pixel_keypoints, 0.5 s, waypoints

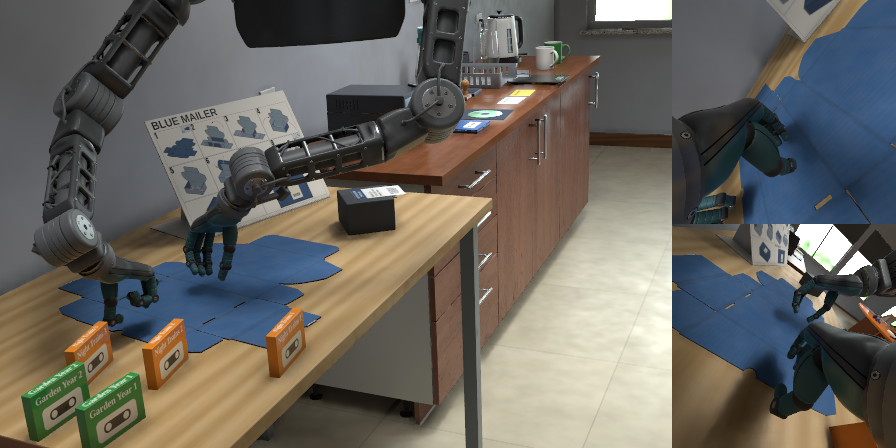R -349 161 1539, 11 92 38, 59 -36 72, 29, tips 16 17 107, 16 77 108, 6 44 74, -10 40 66. L -230 88 1679, -8 99 12, 72 14 -68, 30, tips 15 -24 124, 21 -69 125, 4 -69 125, -12 -70 122. Base. Camera 644, -7 -95 -31

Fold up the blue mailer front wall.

R289558507292660507313642507t500500500i499500499m500500500r500500500 L383488504387584505372578503t500500500i500500500m500500500r500500500 B500500500
